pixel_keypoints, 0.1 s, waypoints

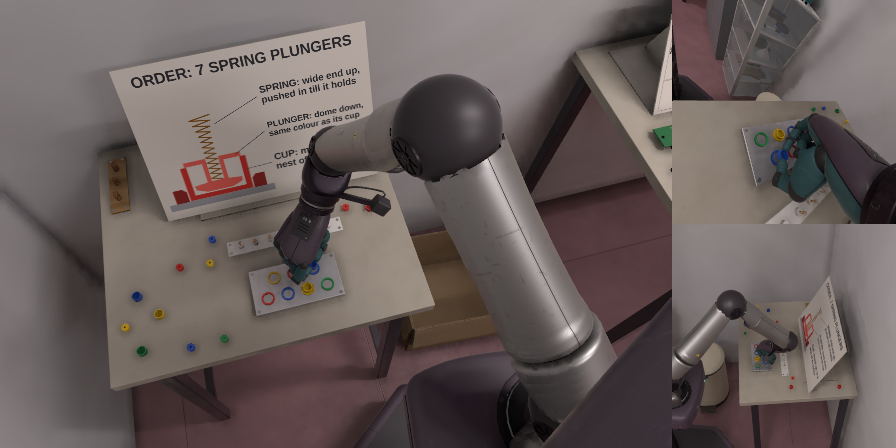R -45 76 953, 2 47 88, -52 76 -39, 5, tips 17 31 107, 18 59 109, 6 44 70, -10 41 63, -22 39 57. Base. Camera 898, -2 -47 -88

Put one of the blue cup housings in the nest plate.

R469521511477558509471571511t500501499i500498499m500500500r500499501l500500501 B500500500
